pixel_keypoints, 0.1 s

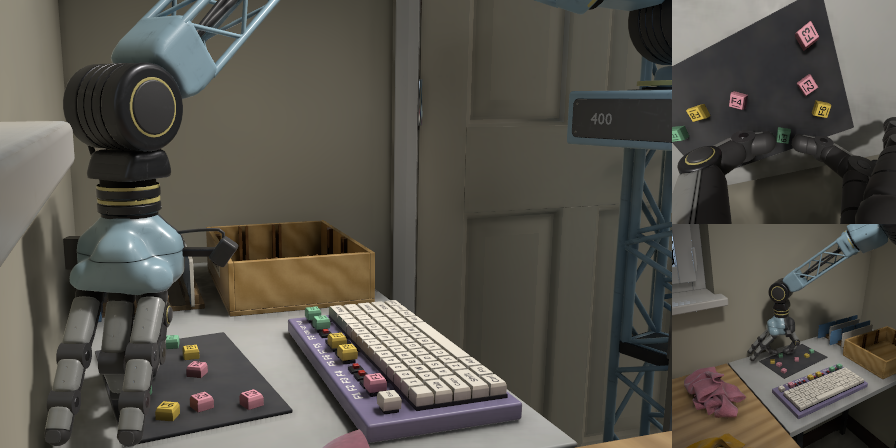R -200 162 705, 0 98 19, -2 19 -98, 19, tips 0 -23 158, 30 124 157, 0 20 160, -30 124 157. Base. Camera 306, 0 -98 -18

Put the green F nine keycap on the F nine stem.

R299571501310731498300752504t500500500i500500500m500500500r500500500 B500500500
